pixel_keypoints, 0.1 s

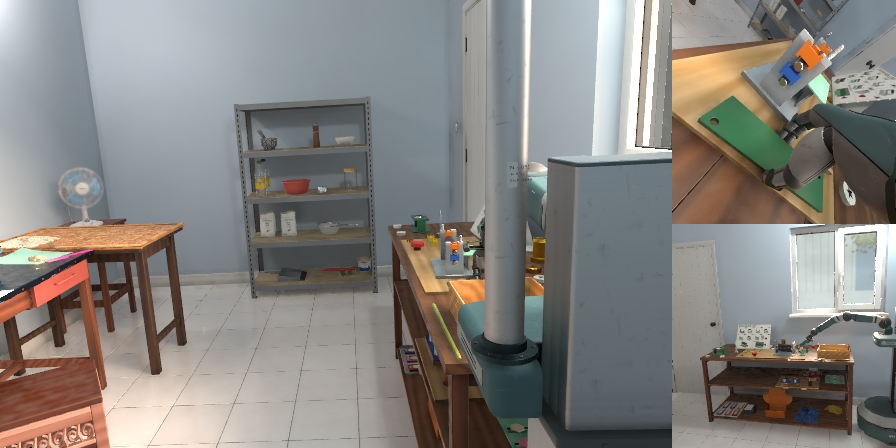R 471 184 1577, 9 98 19, 3 -20 98, 53, tips 15 13 124, 24 80 125, 7 81 125. Base. Camera 543, -5 -98 -20

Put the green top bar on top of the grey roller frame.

R642530500646587505642579495t502533492i499482498m499484496 B500500500
